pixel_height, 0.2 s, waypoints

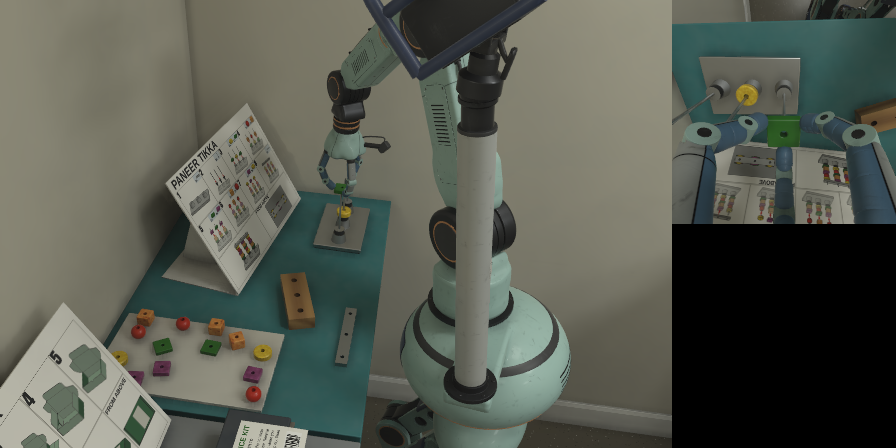R 49 803 1296, -1 100 1, -63 0 -77, 34, tips 0 -26 146, 21 14 147, -20 12 146. Base. Camera 978, 2 58 82, 100 -4 0

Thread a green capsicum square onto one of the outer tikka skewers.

R341189163500501500485t500509497i489491495m509496497 B500500500
